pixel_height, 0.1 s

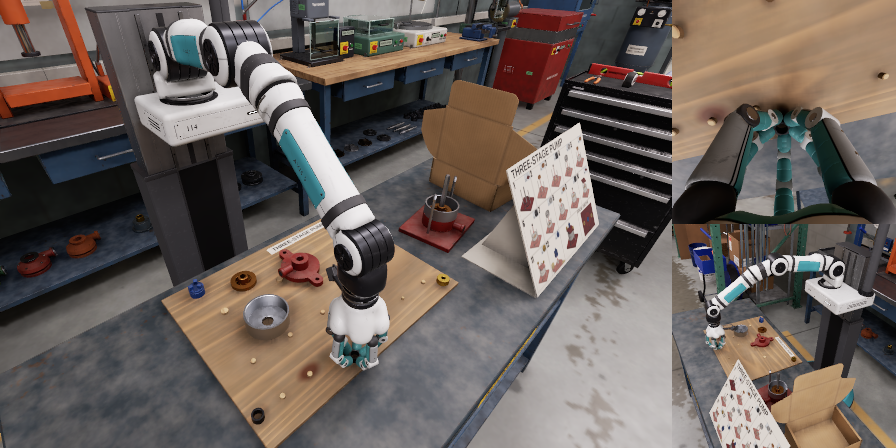R 45 584 404, 0 100 0, 89 0 -46, 16, tips 0 -17 146, 13 -4 146, 8 11 146, -10 14 146, -18 -6 147. Base. Camera 609, 1 59 81, 100 -1 0

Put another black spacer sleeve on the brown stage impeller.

R355347036500500500485t500509495i489503494m492488493r505492494l512505493 B500500500
